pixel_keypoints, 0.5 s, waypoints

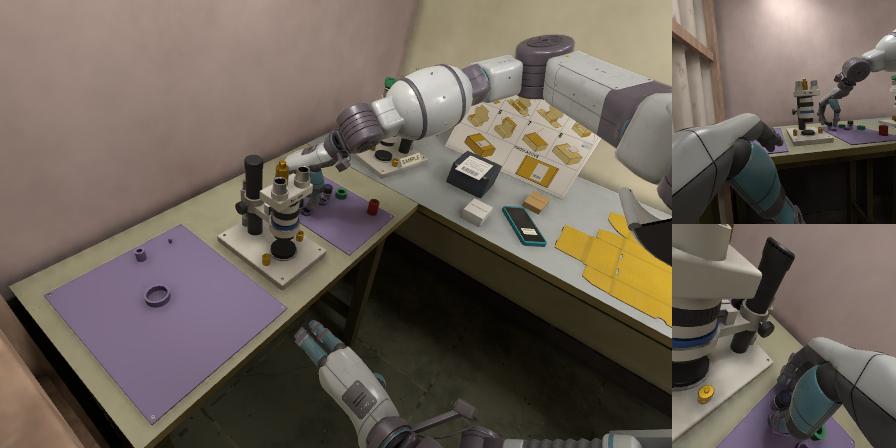R -94 -61 960, -13 75 65, -94 -30 15, 42, tips 21 27 153, 34 89 155, 9 89 154. L 9 235 660, -15 10 98, 71 70 4, 119, tips 21 14 152, 30 -130 154, 6 -130 154. Base. Camera 636, 13 -75 -65

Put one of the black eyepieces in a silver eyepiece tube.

R466403499471467502454459499t500510500i500490500m500491500 L517733499t500500500i500500500m500500500 B500500500
